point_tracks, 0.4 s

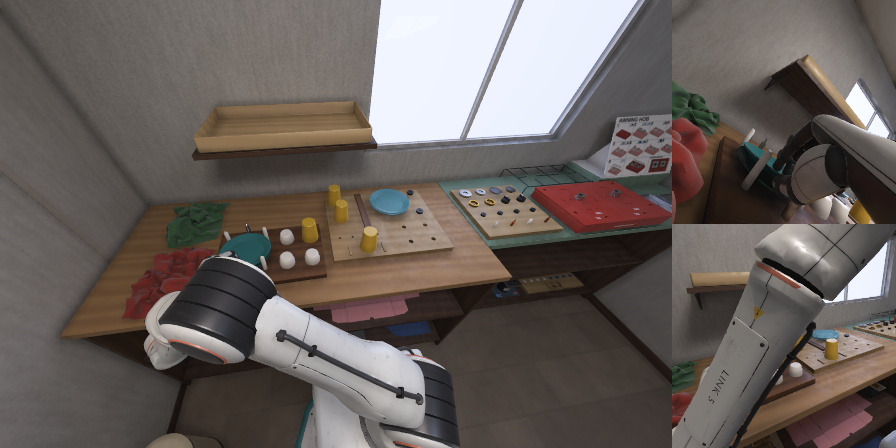R -367 153 790, 11 1 99, 13 -99 -1, 4, tips 20 54 177, 33 79 178, 9 79 177, -15 61 79, -31 59 72. Base. Head -8 45. Camera 1590, 0 -71 -70
0: (207.8, 273.6, 0.671)
1: (230.5, 269.6, 0.790)
2: (231.3, 263.0, 0.790)
3: (0.020, 0.054, 0.177)
4: (0.033, 0.079, 0.178)
5: (0.009, 0.079, 0.177)
6: (-0.015, 0.061, 0.079)
7: (-0.031, 0.059, 0.072)
base: (0.000, 0.000, 0.000)
head: (-0.141, 0.780)

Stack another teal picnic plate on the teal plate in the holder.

0: (203.8, 274.0, 0.654)
1: (227.3, 271.5, 0.773)
2: (228.6, 261.5, 0.773)
3: (0.021, 0.048, 0.176)
4: (0.033, 0.083, 0.178)
5: (0.009, 0.084, 0.177)
6: (-0.014, 0.058, 0.087)
7: (-0.031, 0.056, 0.078)
